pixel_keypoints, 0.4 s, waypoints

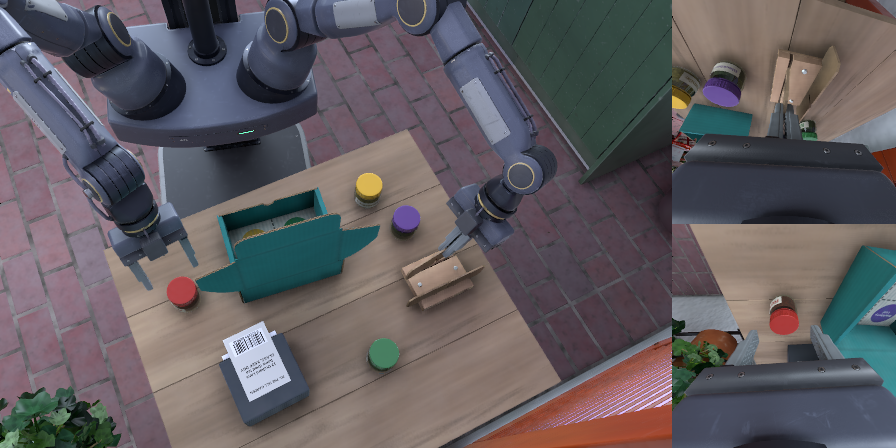R -291 82 1010, 17 69 71, 86 -45 23, 75. L 206 45 1064, -45 59 67, 54 78 -32, 2. Base. Camera 1073, 4 -40 -92

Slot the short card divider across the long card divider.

R306498500 L640455474616535472607529468 B500500500
